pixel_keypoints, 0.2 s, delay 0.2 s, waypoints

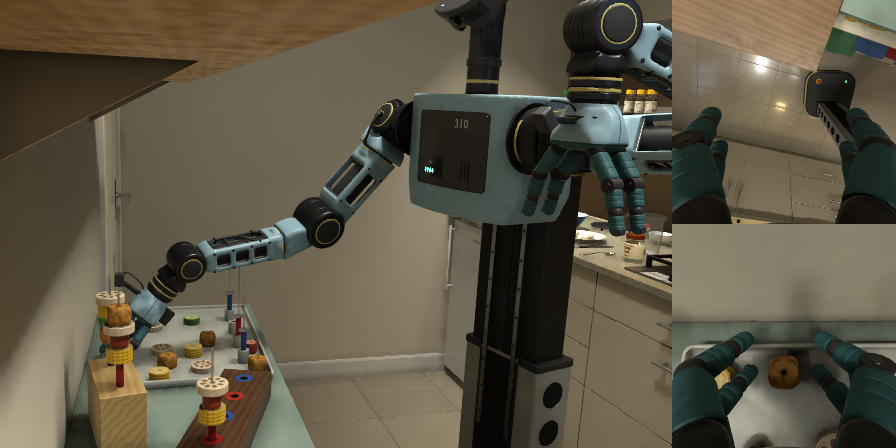R -447 244 1339, -65 76 -3, -26 -19 95, 55, tips 19 -36 131, 19 35 131, -19 35 131, -19 -35 131. L 298 -12 810, -4 98 18, -50 -18 85, 112, tips 19 66 131, 19 -66 131, -19 -66 131, -19 66 131. Base. Camera 548, 4 -98 -18

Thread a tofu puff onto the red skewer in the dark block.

R318618502278695503280677499t500500500i500500500m500499500r500501500 L753336501701471500788498500 B500500500
